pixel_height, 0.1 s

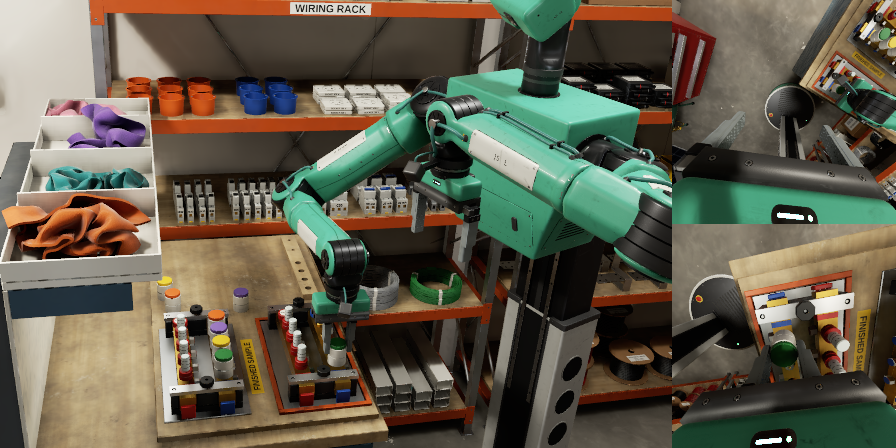R 58 927 1361, 0 100 0, -97 0 -23, 36. L 209 574 1171, 0 100 0, -56 0 83, 110. Base. Camera 1039, 3 43 90, 100 -6 0

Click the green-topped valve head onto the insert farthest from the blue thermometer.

R336347108500500500490 L440238465 B500500500
